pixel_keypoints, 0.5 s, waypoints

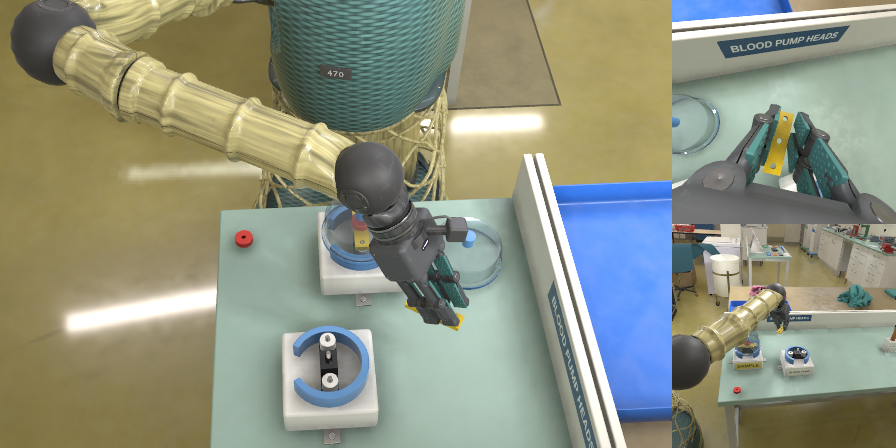R 144 109 1075, 46 71 53, -47 70 -53, 21. Camera 1065, 0 -61 -80

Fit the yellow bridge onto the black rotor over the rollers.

R518517471545634450532643465
